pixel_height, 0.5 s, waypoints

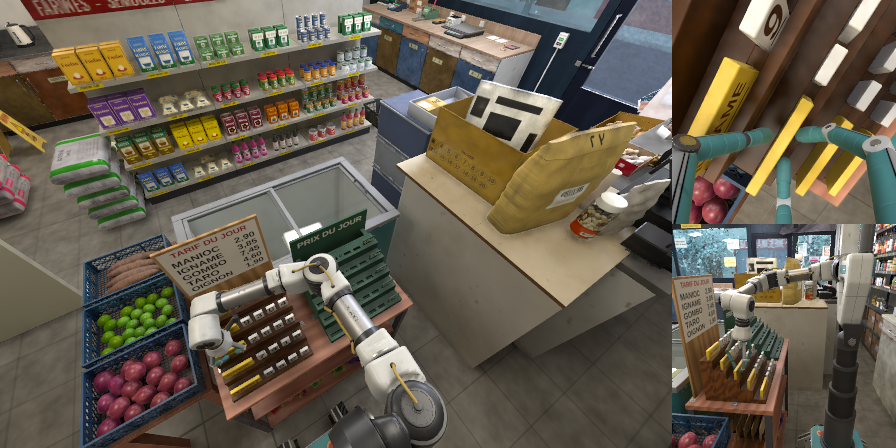R -379 1048 295, -7 99 11, 51 13 -85, 28, tips 0 -20 200, 18 10 199, -18 10 199. Base. Camera 1185, 0 76 65, 100 0 0

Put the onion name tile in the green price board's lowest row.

R230350137500500500472t500515498i484489499m516490499
